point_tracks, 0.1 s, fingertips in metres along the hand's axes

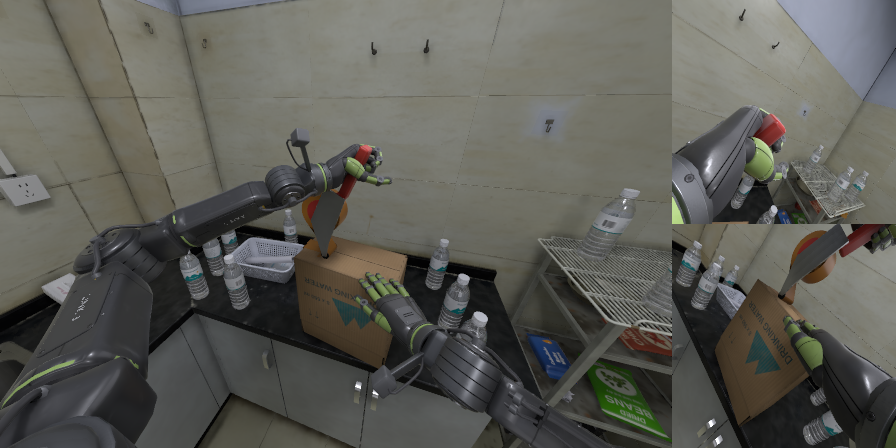R 96 224 497, -14 58 80, -28 -80 53, 31, tips 56 103 74, 27 143 97, 4 156 99, -17 147 96, -40 123 84. L 114 -121 477, 98 21 -3, -19 78 -60, 0, tips 0 -23 122, 19 -39 84, 9 -37 67, -8 -34 64, -20 -33 61. Base. Head 29 28. Camera 1468, 0 -88 -47
0: (397.5, 308.8, 0.401)
1: (382.6, 336.1, 0.484)
2: (373.8, 312.2, 0.511)
3 thumb: (0.056, 0.103, 0.074)
4 index: (0.027, 0.143, 0.097)
5 middle: (0.004, 0.156, 0.099)
6 ring: (-0.017, 0.147, 0.096)
7 little: (-0.040, 0.123, 0.084)
10: (333.4, 154.9, 0.481)
11: (388.3, 169.0, 0.471)
12: (388.7, 163.1, 0.483)
13 thumb: (0.000, -0.023, 0.122)
14 index: (0.019, -0.039, 0.084)
15 middle: (0.009, -0.037, 0.067)
16 ring: (-0.008, -0.034, 0.064)
17 little: (-0.020, -0.033, 0.061)
base: (0.000, 0.000, 0.000)
head: (0.498, 0.489)

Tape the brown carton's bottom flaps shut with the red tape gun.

0: (396.7, 309.5, 0.407)
1: (382.3, 337.9, 0.487)
2: (373.8, 315.1, 0.515)
3 thumb: (0.056, 0.104, 0.074)
5 middle: (0.005, 0.152, 0.104)
6 ring: (-0.018, 0.145, 0.097)
7 little: (-0.041, 0.122, 0.085)
10: (333.8, 158.6, 0.490)
11: (388.2, 170.4, 0.478)
12: (388.4, 164.7, 0.491)
13 thumb: (0.000, -0.024, 0.121)
15 middle: (0.010, -0.038, 0.061)
16 ring: (-0.008, -0.036, 0.057)
17 little: (-0.020, -0.034, 0.058)
head: (0.497, 0.489)
